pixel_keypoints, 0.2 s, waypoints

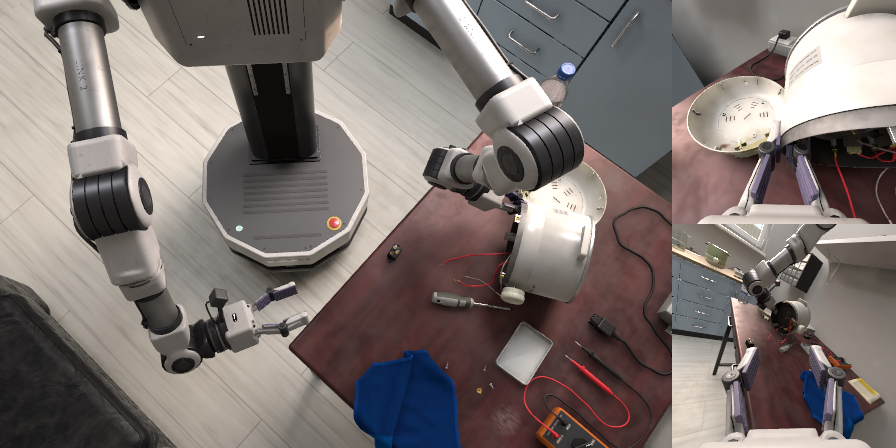R -72 145 977, 93 -35 14, 33 61 -72, 63. L 400 -30 1124, 87 36 35, -25 91 -33, 4. Camera 1139, 1 -33 -95

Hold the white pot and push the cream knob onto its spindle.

R397653500 L644443502687483502688471501
